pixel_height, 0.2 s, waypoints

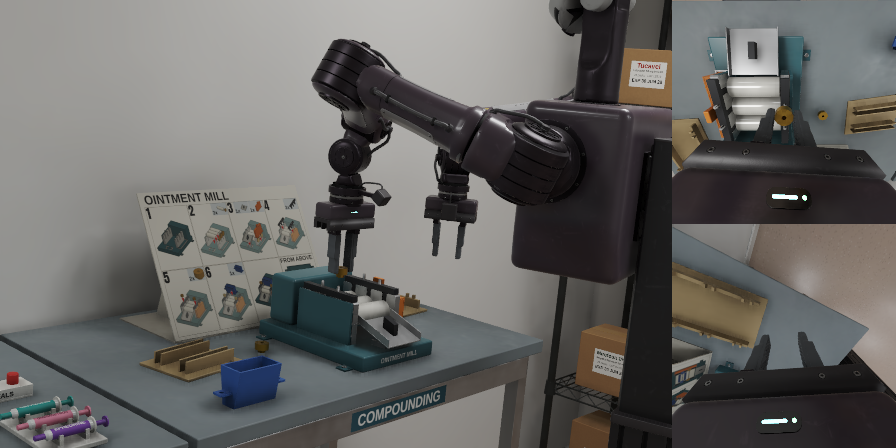R 278 398 2067, 0 100 0, 97 0 -24, 40. L 39 379 1747, 0 100 0, -76 0 -65, 26. Base. Camera 549, 1 17 99, 100 -8 0

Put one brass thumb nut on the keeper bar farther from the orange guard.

R446251151 L339271159501500500492 B500500500
